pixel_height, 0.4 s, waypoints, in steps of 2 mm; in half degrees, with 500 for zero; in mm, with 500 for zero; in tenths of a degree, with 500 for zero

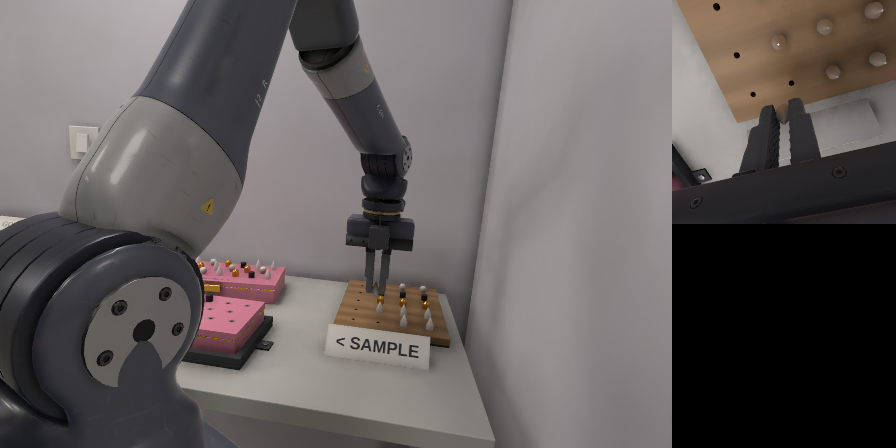R 85 228 625, 1 100 1, 99 -1 -17, 11. Base. Camera 1174, 1 19 98, 100 -6 0

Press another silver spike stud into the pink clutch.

R296272483500500501489 B500500500
